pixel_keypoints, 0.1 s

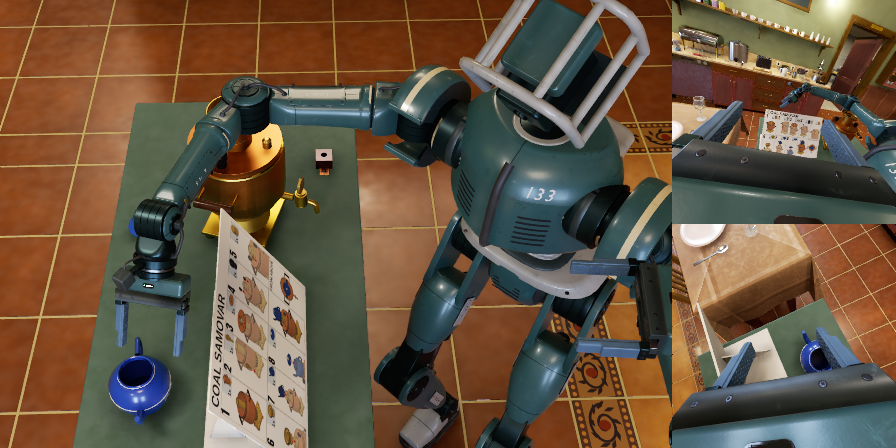R -305 195 1392, -11 96 24, -98 -14 13, 86. L 320 105 1097, -99 -4 12, 11 -77 62, 110. Base. Camera 1462, 0 -65 -76

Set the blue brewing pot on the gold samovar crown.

R311576535335684535277667536 L840626500 B500500500
